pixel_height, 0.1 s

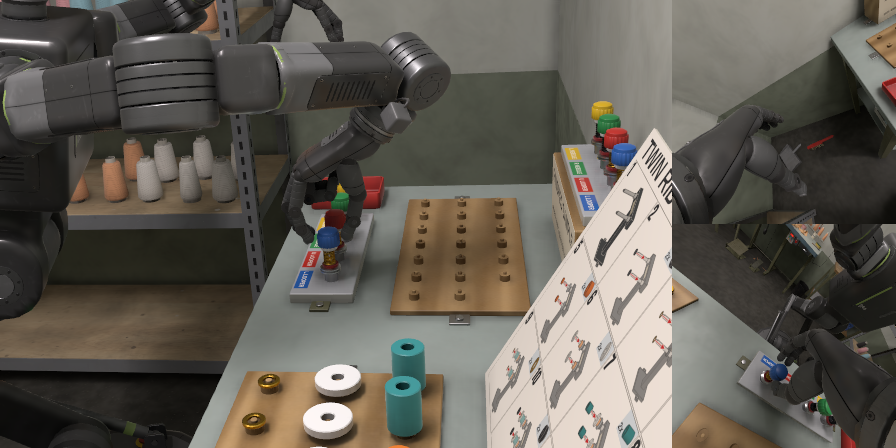R -41 426 995, -4 100 1, -100 -4 6, 32, tips 14 24 124, 23 70 125, 6 71 125, -10 40 64, -21 39 58. L -79 312 1563, 0 100 0, -99 0 -12, 96, tips 15 12 123, 21 -106 124, 4 -106 125, -13 -107 122, -28 -104 102. Base. Camera 508, -3 39 92, 100 7 0

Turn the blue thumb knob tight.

R327229082499436499501t500500500i500501500m500500500r500500502l500500501 L304048196500500500500 B500500500
